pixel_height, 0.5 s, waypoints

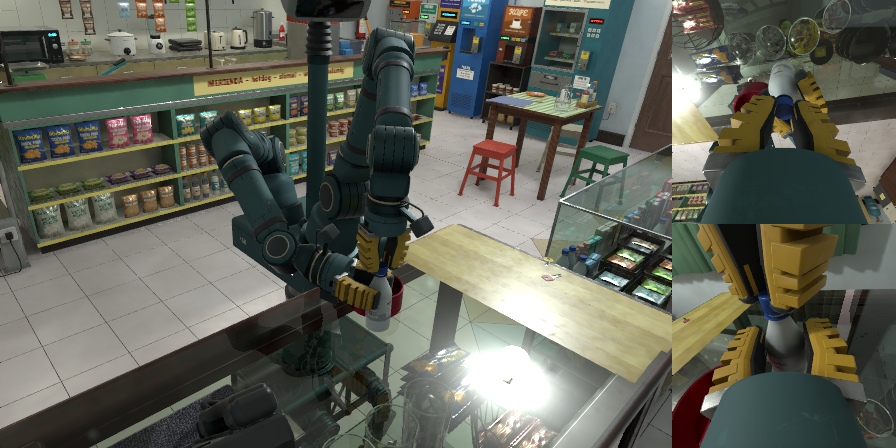R 95 482 728, 89 9 -46, -46 0 -89, 40. L 94 425 729, -1 100 0, -92 -1 -40, 15. Camera 575, 2 44 90, 100 -4 0

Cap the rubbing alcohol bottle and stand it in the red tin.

R378288094500498500490 L380260150500501500531
